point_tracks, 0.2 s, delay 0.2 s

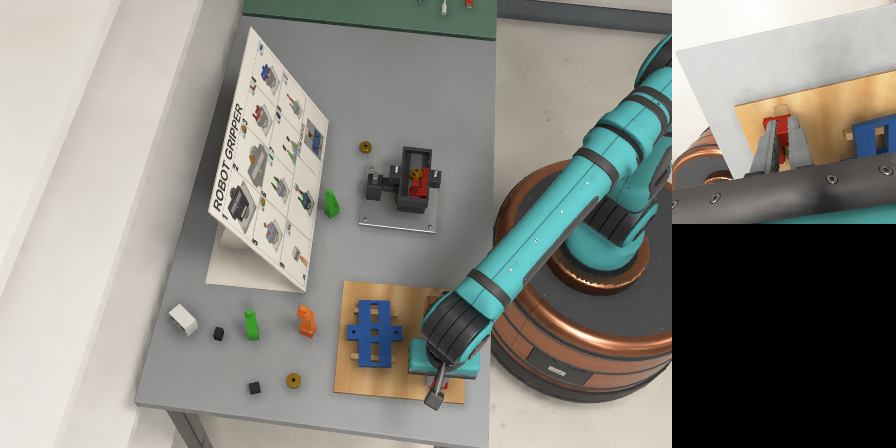R 172 269 1276, -2 52 85, -100 -8 3, 11. Camera 2082, 2 -52 -85
0: (444.7, 352.3, 1.174)
1: (443.3, 378.7, 1.276)
2: (425.4, 377.1, 1.277)

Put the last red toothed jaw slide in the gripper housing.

0: (449.8, 337.0, 1.128)
1: (444.7, 364.8, 1.230)
2: (432.6, 365.0, 1.230)
